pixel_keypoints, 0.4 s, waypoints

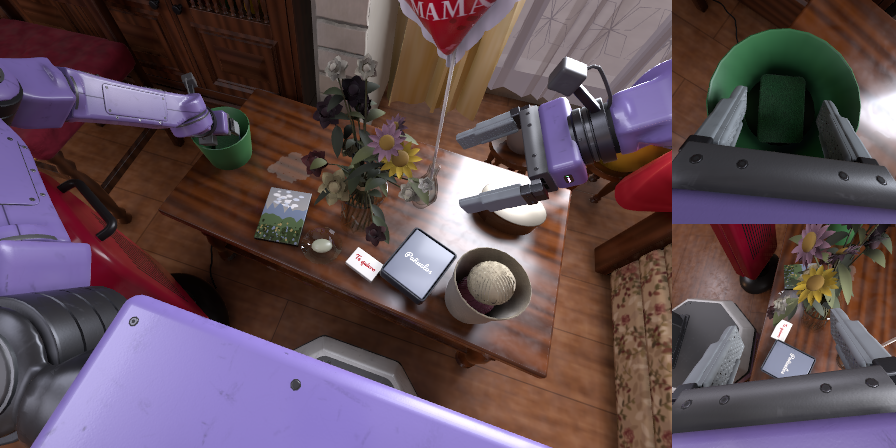R 184 -73 457, -73 19 65, 10 -92 39, 94. L -299 -239 852, -5 -13 99, 100 -6 4, 76. Camera 1099, 0 -47 -88

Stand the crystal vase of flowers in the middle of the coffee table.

R736372500 L366339443400350453360351446
